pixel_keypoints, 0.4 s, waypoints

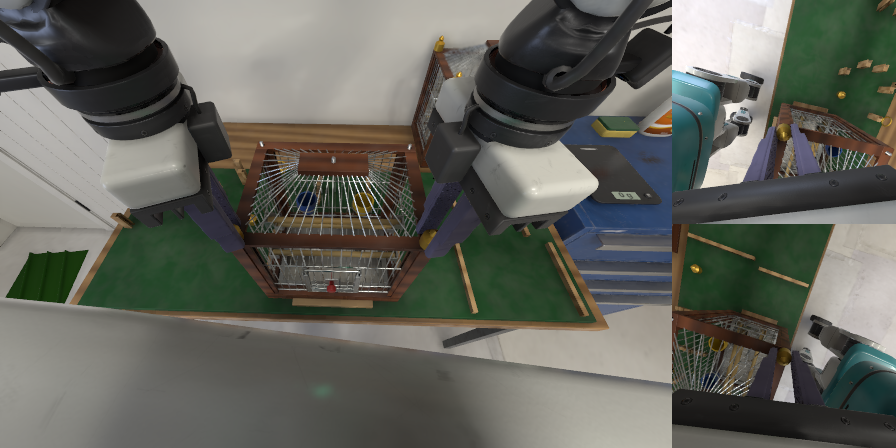R 123 17 311, 0 54 84, 15 83 -54, 24. L -136 10 314, 0 54 84, -34 -79 51, 24. Base. Head 7 57. Camera 1349, 0 -54 -84

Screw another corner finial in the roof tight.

R639415505583491514606548492 L344406503388488506400535496 B500500500 E500500
